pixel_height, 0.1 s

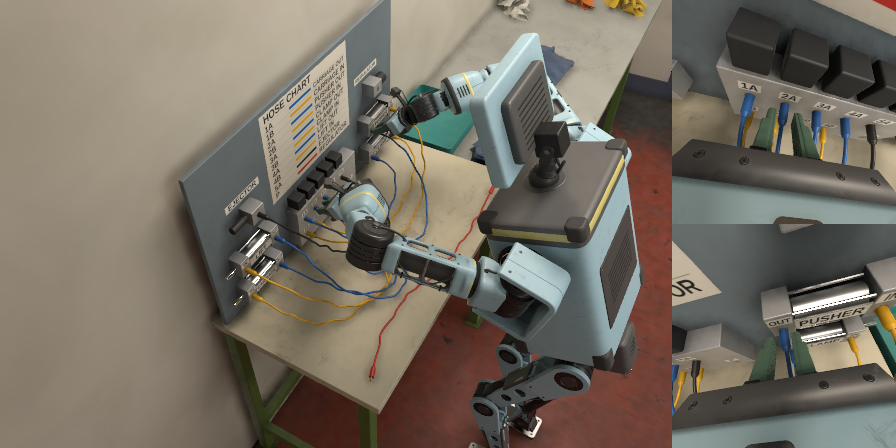R 69 1281 1647, -65 65 40, 53 1 85, 22. L -112 1330 1344, -62 64 45, 53 -8 84, 22. Base. Camera 1489, -4 72 69, 100 6 0

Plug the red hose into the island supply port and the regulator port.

R385125229500503500500 L330204187500496500500 B500500500
